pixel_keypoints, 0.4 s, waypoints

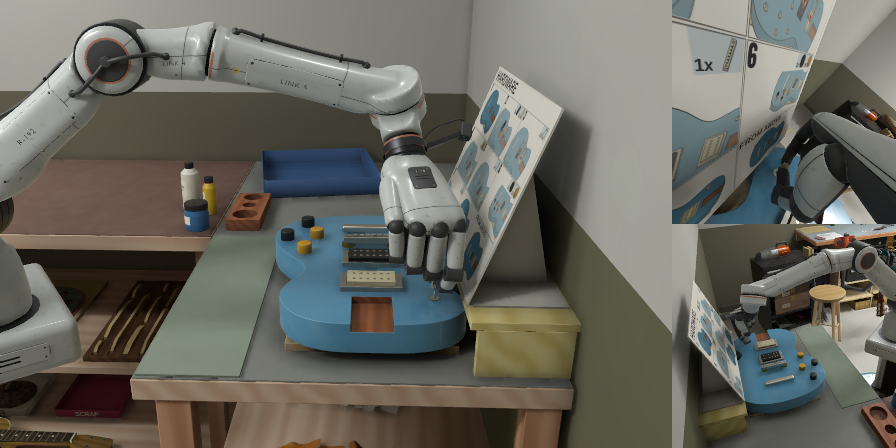R 142 94 979, 1 94 34, 24 33 -91, 0, tips 25 52 154, 26 80 156, 9 64 89, -14 61 79, -31 59 72. Base. Camera 512, 0 -94 -35

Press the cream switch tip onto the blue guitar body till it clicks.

R598479503592591502598601497t502509497i501491496m500500500r500500500l501500500 B500500500
